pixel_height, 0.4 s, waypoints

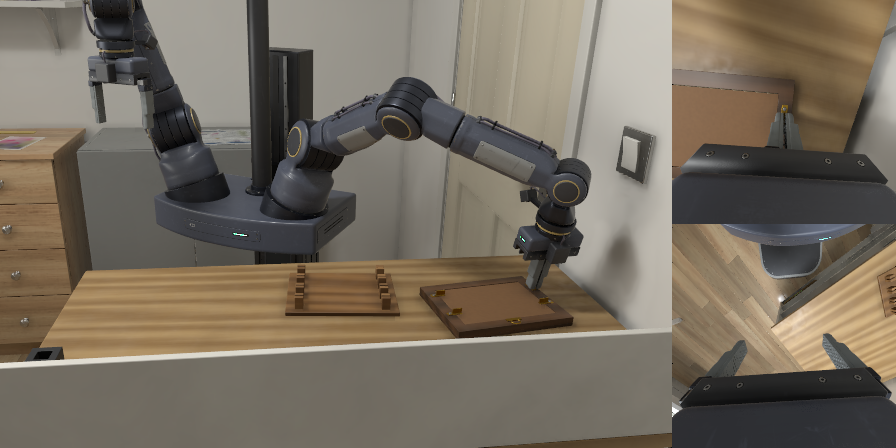R -419 238 1198, 0 100 0, 92 0 -40, 110. L 395 511 1056, -6 97 23, 97 0 26, 2. Base. Camera 547, 1 35 94, 100 -2 0

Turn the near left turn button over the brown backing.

R123119308500500500500 L532282030500508500498 B500500500
